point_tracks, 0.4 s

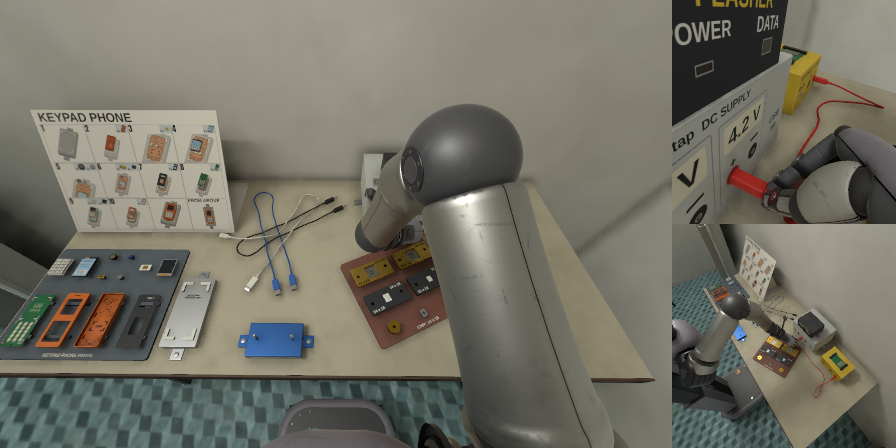R 168 8 686, 0 0 100, 100 1 0, 0, tips 11 37 104, 15 43 106, 6 37 57, -8 34 51. Base. Camera 588, 0 -61 -79
0: (415.0, 226.8, 0.566)
1: (397.3, 226.2, 0.686)
2: (405.2, 226.3, 0.686)
3: (0.011, 0.037, 0.104)
4: (0.015, 0.043, 0.106)
5: (0.006, 0.037, 0.057)
6: (-0.008, 0.034, 0.051)
base: (0.000, 0.000, 0.000)

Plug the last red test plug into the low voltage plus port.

0: (415.0, 226.4, 0.567)
1: (397.1, 225.7, 0.687)
2: (404.9, 225.8, 0.687)
3: (0.013, 0.027, 0.104)
4: (0.014, 0.052, 0.106)
5: (0.006, 0.037, 0.059)
6: (-0.008, 0.033, 0.054)
